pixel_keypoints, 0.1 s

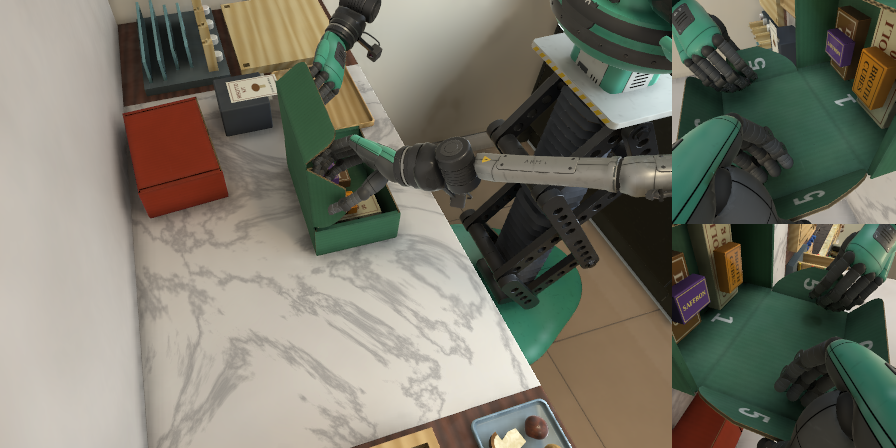R -79 -234 953, -82 50 27, 27 77 -58, 44, tips 15 13 124, 21 72 125, 4 71 125, -12 72 121, -28 74 109. L -11 -56 821, -82 50 27, 27 76 -59, 49, tips 15 -8 125, 21 -72 125, 4 -72 125, -13 -72 122, -27 -74 109. Base. Camera 779, 0 -62 -79

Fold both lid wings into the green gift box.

R511263497456304494462330501t501515499i500498500m500501499r500498500l500499500 L553385506497464508487427499t501484499i500502500m500499500r500502500l500502500
